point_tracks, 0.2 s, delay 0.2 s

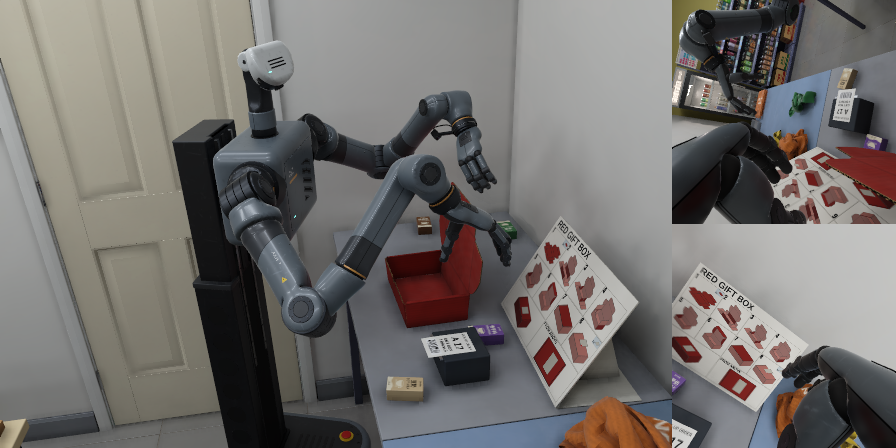R 284 64 1263, 8 90 43, 100 -6 -5, 96, tips 17 -13 122, 29 106 123, 6 107 125, -18 107 121. L 377 -108 1563, 57 80 17, 33 -41 85, 40, tips 17 -18 123, 26 -75 125, 6 -75 125, -15 -75 121. Base. Camera 1770, -8 -90 -43
0: (473.6, 200.7, 1.211)
1: (444.2, 255.5, 1.266)
2: (500.8, 252.3, 1.260)
3: (0.017, -0.013, 0.122)
4: (0.029, 0.106, 0.123)
5: (0.006, 0.107, 0.125)
6: (-0.018, 0.107, 0.121)
10: (457.6, 141.9, 1.542)
11: (484.1, 176.6, 1.589)
12: (481.1, 185.0, 1.537)
13: (0.017, -0.018, 0.123)
14: (0.026, -0.075, 0.125)
15: (0.006, -0.075, 0.125)
16: (-0.015, -0.075, 0.121)
base: (0.000, 0.000, 0.000)

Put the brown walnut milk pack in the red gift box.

0: (473.6, 200.7, 1.211)
1: (444.2, 255.6, 1.266)
2: (500.8, 252.2, 1.260)
3: (0.017, -0.012, 0.122)
4: (0.029, 0.106, 0.124)
6: (-0.018, 0.106, 0.121)
10: (455.8, 145.6, 1.612)
11: (473.5, 175.7, 1.694)
12: (479.4, 187.9, 1.614)
13: (0.017, -0.004, 0.123)
14: (0.027, -0.090, 0.125)
15: (0.006, -0.090, 0.125)
16: (-0.016, -0.090, 0.121)
base: (0.000, 0.000, -0.001)
